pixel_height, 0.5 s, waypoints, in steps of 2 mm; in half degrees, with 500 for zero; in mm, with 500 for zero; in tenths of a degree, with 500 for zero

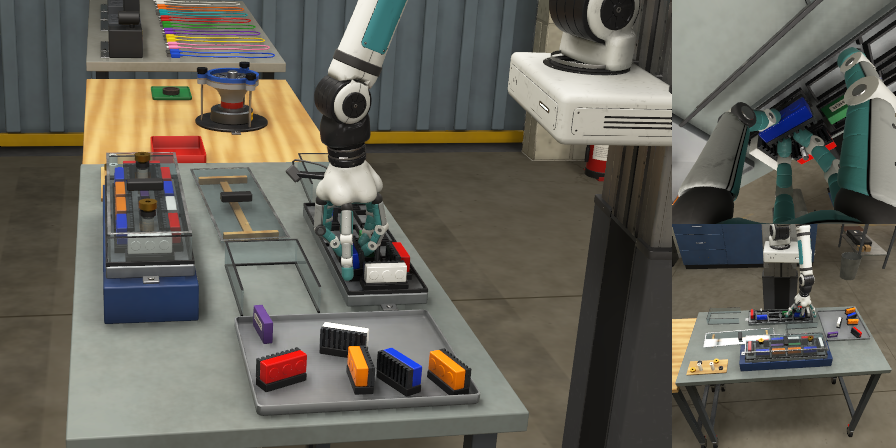R 62 663 1693, 12 99 8, 97 -14 19, 23, tips 0 -20 147, 89 -29 145, 11 16 146, -11 16 146, -89 -29 145. Base. Camera 1583, 2 35 94, 100 -5 0

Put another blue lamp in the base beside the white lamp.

R356248457490500514485t500517490i500500500m496486493r504485493l499500500 B500500500
